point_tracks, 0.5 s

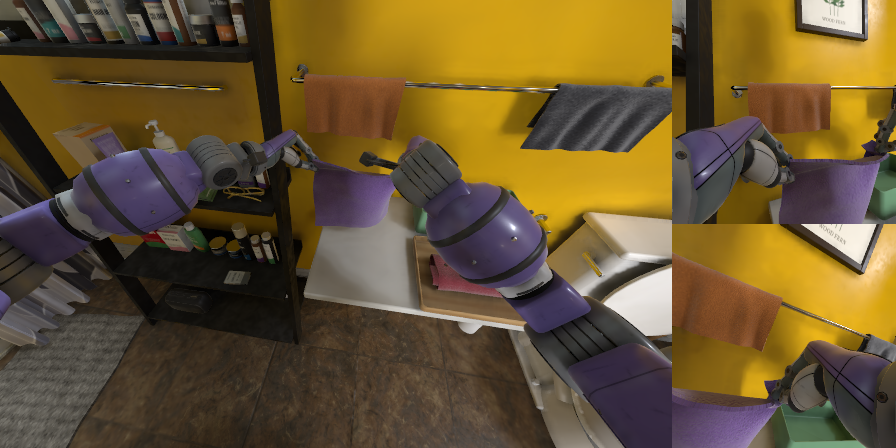R 152 -121 515, -3 21 98, 50 -85 20, 0, tips 14 48 122, 24 44 124, 6 62 125, -10 43 56. L -53 -144 539, 67 32 68, -14 94 -30, 0, tips 16 -39 126, 27 -48 125, 5 -48 125, -10 -43 55. Base. Head 9 45. Camera 534, 0 -71 -70
0: (422.7, 140.7, 0.398)
1: (399.2, 173.7, 0.513)
2: (403.0, 166.8, 0.517)
3: (0.014, 0.048, 0.122)
4: (0.024, 0.044, 0.124)
5: (0.006, 0.062, 0.125)
6: (-0.010, 0.043, 0.056)
10: (270.0, 134.2, 0.458)
11: (312.2, 166.9, 0.536)
12: (313.7, 159.7, 0.542)
13: (0.016, -0.039, 0.126)
14: (0.027, -0.048, 0.125)
15: (0.005, -0.048, 0.125)
16: (-0.010, -0.043, 0.055)
base: (0.000, 0.000, 0.000)
head: (0.161, 0.779)

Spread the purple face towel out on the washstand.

0: (409.5, 160.7, 0.449)
1: (392.9, 183.1, 0.567)
2: (396.4, 176.3, 0.569)
3: (0.017, 0.061, 0.116)
4: (0.021, 0.038, 0.121)
5: (0.006, 0.054, 0.121)
6: (-0.010, 0.042, 0.056)
10: (274.6, 152.8, 0.510)
11: (313.1, 177.0, 0.592)
12: (314.3, 170.0, 0.596)
13: (0.017, -0.064, 0.116)
14: (0.021, -0.037, 0.120)
15: (0.005, -0.039, 0.120)
head: (0.163, 0.779)
